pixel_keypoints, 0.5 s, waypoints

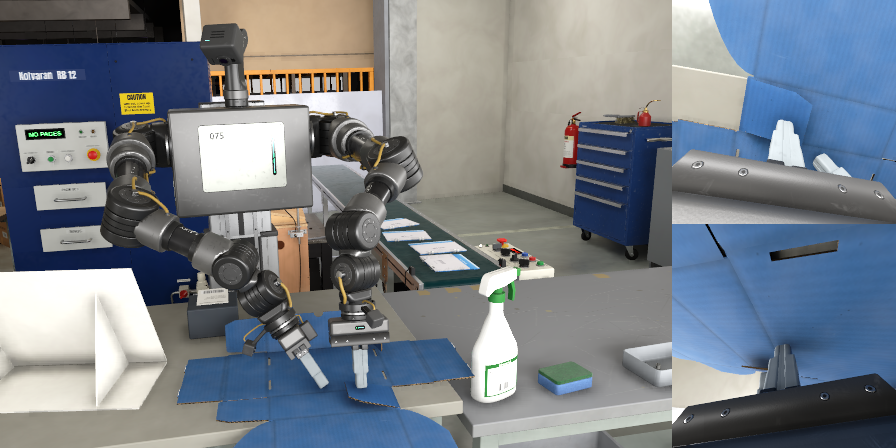R -29 309 1168, 57 82 -1, -10 8 99, 0. L 48 299 1129, 5 100 3, -99 6 -11, 0. Base. Camera 626, -3 -97 -23

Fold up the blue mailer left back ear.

R451664503485742505484738505 L522638499520732498530731498 B500500500
